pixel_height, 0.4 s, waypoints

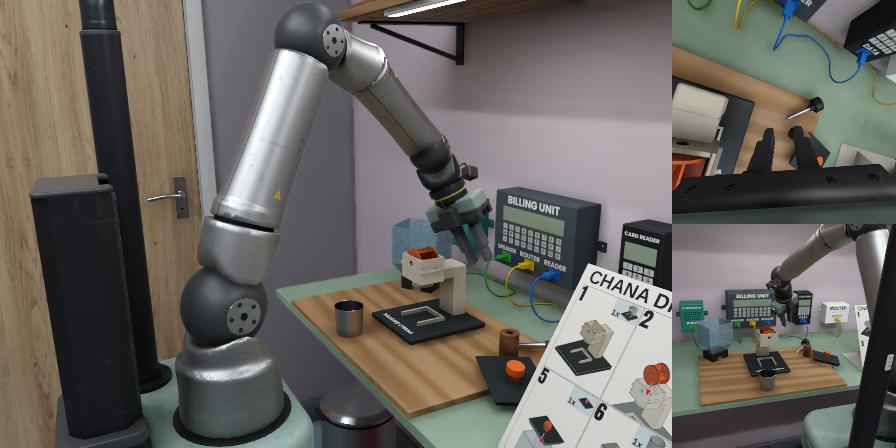R 265 324 1027, 42 90 -10, 68 -39 -62, 23. Camera 505, -1 24 97, 100 3 0

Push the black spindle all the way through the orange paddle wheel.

R552303113493470534511
